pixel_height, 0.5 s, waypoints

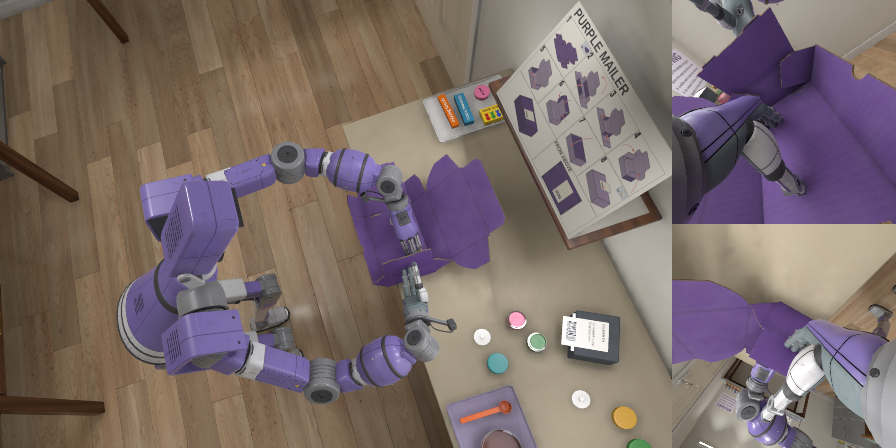R -11 1442 388, -11 -17 98, -2 99 17, 96, tips 15 -12 123, 21 105 124, 4 107 125, -12 107 121. L -41 1584 525, 2 100 -2, -34 3 94, 96, tips 16 10 122, 21 -106 124, 4 -106 125, -13 -107 122. Base. Camera 1599, -15 93 34, 99 15 0

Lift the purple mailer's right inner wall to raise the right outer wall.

R413268157500500500500t500500500i500500500m500500501r500500501 L401237006501500502500t502498500i500500500m499504502
